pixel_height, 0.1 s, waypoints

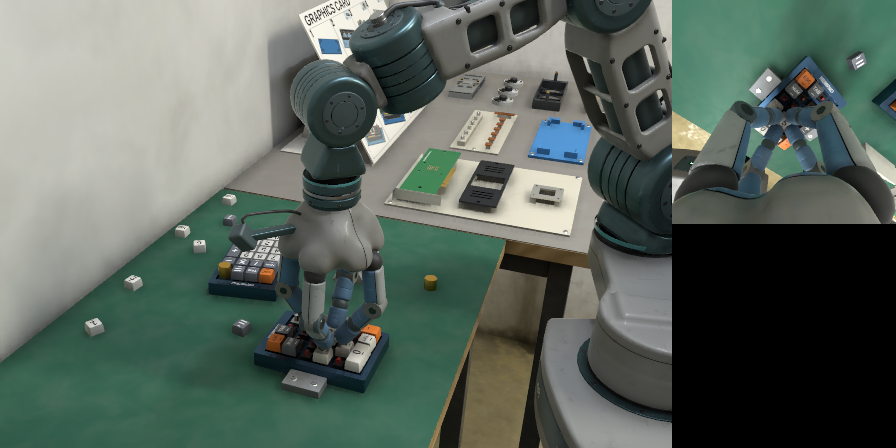R 0 478 676, 0 100 0, 36 0 93, 12, tips 0 -16 157, 16 0 157, 0 15 157, -15 0 157. Base. Camera 530, 1 46 89, 100 -1 0

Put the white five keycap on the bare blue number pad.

R330326051500500500508t500495500i505500500m500505500r496500500 B500500500
